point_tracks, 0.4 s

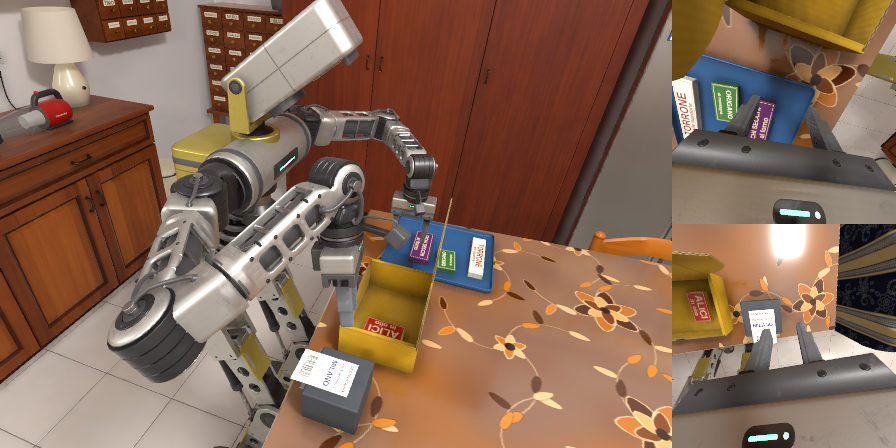R 20 134 635, 9 93 37, -16 38 -91, 34. L 201 33 1126, -4 84 54, -96 -19 22, 65. Base. Camera 751, 4 -84 -54
0: (341.1, 239.0, 0.591)
1: (350.0, 299.8, 0.659)
2: (345.3, 319.6, 0.610)
10: (414.0, 196.7, 1.062)
11: (392.3, 231.8, 1.135)
12: (423.2, 237.8, 1.117)
base: (0.000, 0.000, 0.000)

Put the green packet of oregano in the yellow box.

0: (341.2, 239.0, 0.591)
1: (350.1, 299.9, 0.659)
2: (345.3, 319.6, 0.610)
10: (442.3, 197.3, 1.105)
11: (419.6, 231.2, 1.178)
12: (449.8, 236.5, 1.161)
